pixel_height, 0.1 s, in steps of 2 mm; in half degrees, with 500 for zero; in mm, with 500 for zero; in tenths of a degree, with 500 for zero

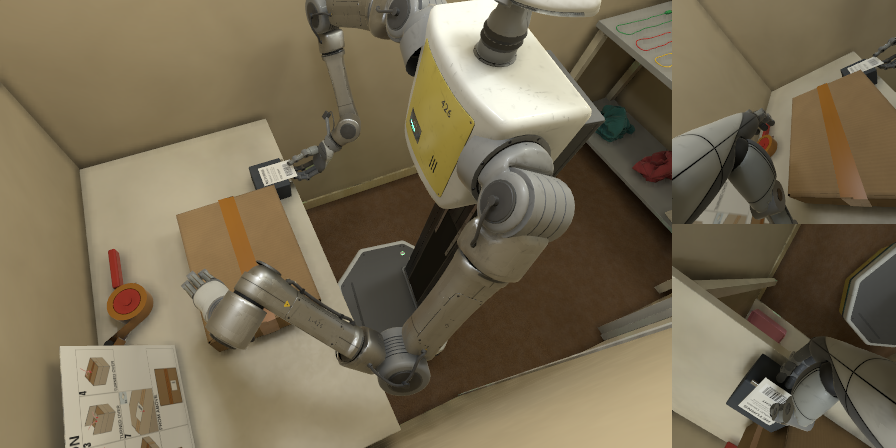R -123 1030 802, -92 9 -38, 8 100 3, 30, tips 15 27 134, 25 74 135, 6 74 135, -11 74 131. L -220 834 254, 0 100 0, 74 0 -67, 104, tips 6 39 115, 25 -142 112, 6 -143 112, -12 -143 108. Base. Camera 1886, 2 87 49, 100 -2 0

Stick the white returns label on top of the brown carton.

R290166428500500500499t500500500i500500500m500500500 L227307526500500500499t500501500i500499500r500500501
